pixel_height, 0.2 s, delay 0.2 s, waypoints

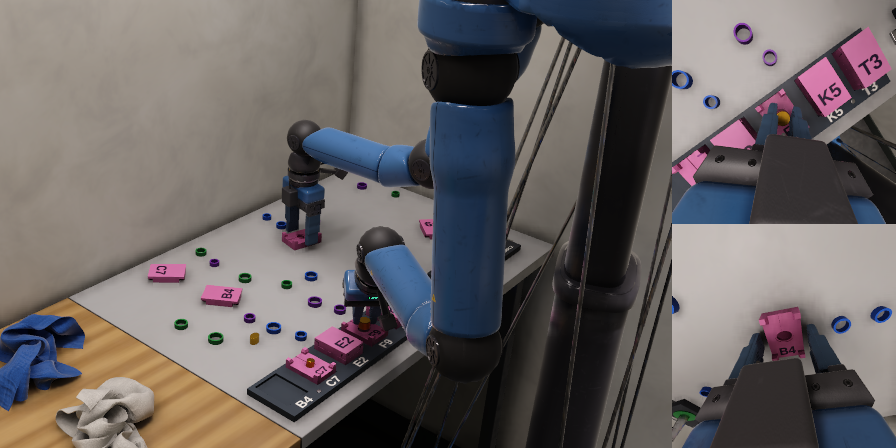R -26 941 1757, 0 100 0, -59 0 80, 63. L 101 915 1398, -5 88 47, 99 0 10, 20. Base. Camera 966, 2 46 89, 100 -5 0

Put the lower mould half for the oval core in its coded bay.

R301233019500499500481 L363318041500500500491 B500500500
